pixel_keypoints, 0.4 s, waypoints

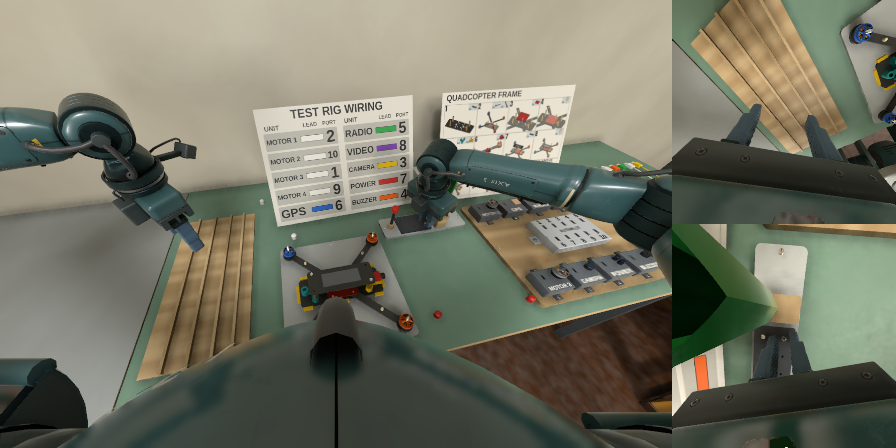R 245 -12 607, 23 55 80, 50 64 -58, 17. L -286 22 425, 0 66 75, 81 44 -38, 62. Base. Head 0 48. Camera 479, 0 -67 -74

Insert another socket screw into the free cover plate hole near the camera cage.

R593452511583489510593501510 L310440499 B500500500 E500499
